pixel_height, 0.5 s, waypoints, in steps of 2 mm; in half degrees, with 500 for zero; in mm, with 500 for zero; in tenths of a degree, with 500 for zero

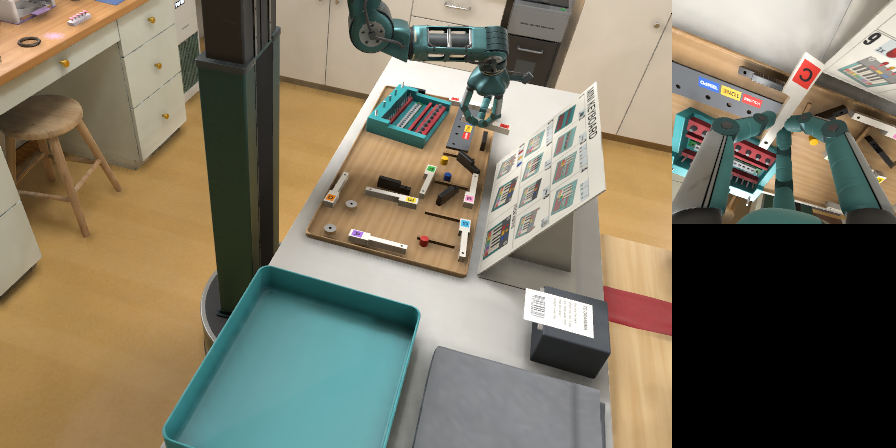R 405 698 1231, 3 100 5, -45 6 -89, 8, tips 0 -19 153, 8 5 149, -8 5 149. Base. Camera 1575, 5 65 76, 100 -7 0

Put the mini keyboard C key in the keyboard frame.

R478120438500500500492t500518492i490493493m511493493 B456500499
